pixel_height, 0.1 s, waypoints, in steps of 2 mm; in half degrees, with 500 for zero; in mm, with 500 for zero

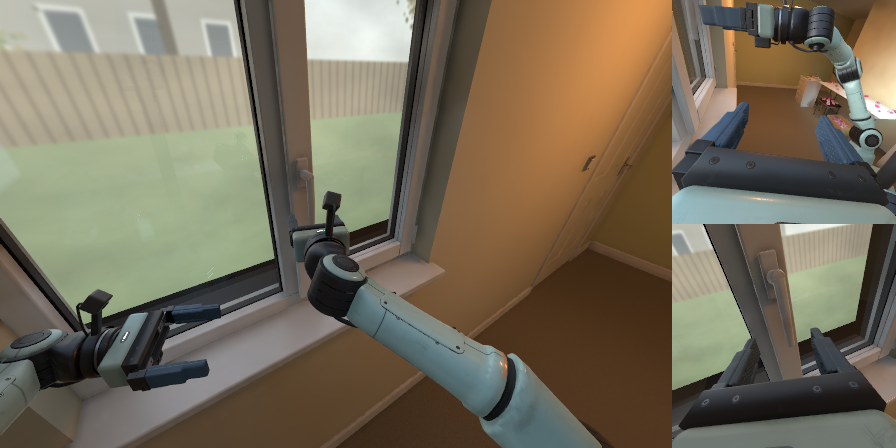R -50 267 463, -23 11 97, 97 0 23, 72. L -211 368 257, 98 7 21, 21 -1 -98, 94. Camera 1643, 0 51 86, 100 0 0

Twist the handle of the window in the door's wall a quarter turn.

R312219685500499501469 L206336638500500500500
